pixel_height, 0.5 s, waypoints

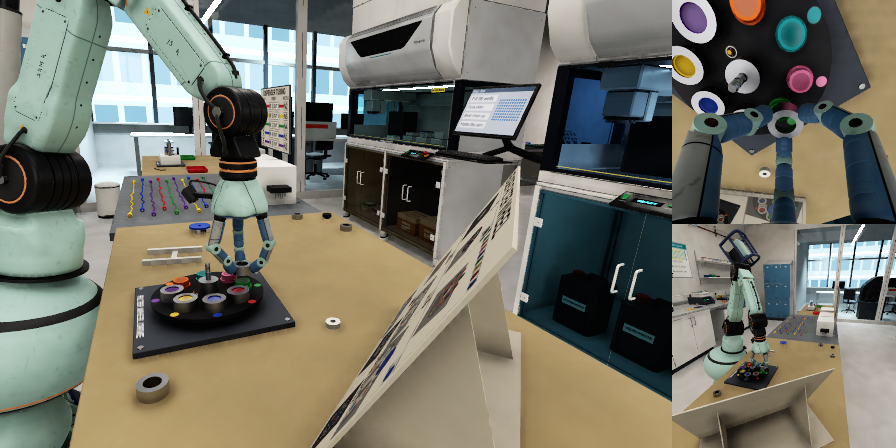R -154 255 636, 0 100 2, 66 -1 75, 28, tips 0 -21 145, 20 12 146, -19 11 146. Base. Camera 328, 1 27 96, 100 -4 0

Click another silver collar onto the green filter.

R241268064499500500485t500519490i473486483m529486483 B500500500
